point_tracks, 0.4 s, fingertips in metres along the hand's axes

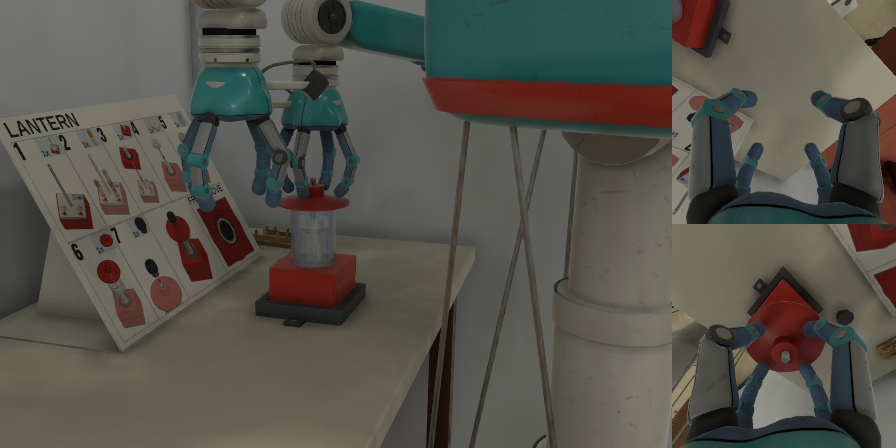R -29 -50 999, -2 97 23, 35 -21 91, 56, tips 0 -35 123, 35 0 123, 0 35 123, -35 0 124. L -104 -33 780, 0 97 24, 89 11 -44, 76, tips 0 45 123, 45 0 123, 0 -45 123, -45 0 123. Base. Camera 357, 0 -97 -24
0: (314.2, 92.0, 0.972)
1: (301.6, 189.4, 0.965)
2: (323.6, 180.1, 1.034)
3 thumb: (0.000, -0.035, 0.123)
4 index: (0.035, 0.000, 0.123)
5 middle: (0.000, 0.035, 0.123)
6 ring: (-0.035, 0.000, 0.124)
10: (229.7, 70.9, 0.751)
11: (273.5, 194.8, 0.759)
12: (195.3, 186.1, 0.802)
13 thumb: (0.000, 0.045, 0.123)
14 index: (0.045, 0.000, 0.123)
15 middle: (0.000, -0.045, 0.123)
16 ring: (-0.045, 0.000, 0.123)
base: (0.000, 0.000, 0.000)

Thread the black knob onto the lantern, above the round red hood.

0: (312.3, 65.4, 0.970)
1: (304.8, 163.2, 0.960)
2: (317.5, 155.2, 1.033)
6 ring: (-0.035, 0.000, 0.123)
10: (229.7, 70.9, 0.751)
11: (273.8, 194.8, 0.759)
12: (195.0, 186.0, 0.802)
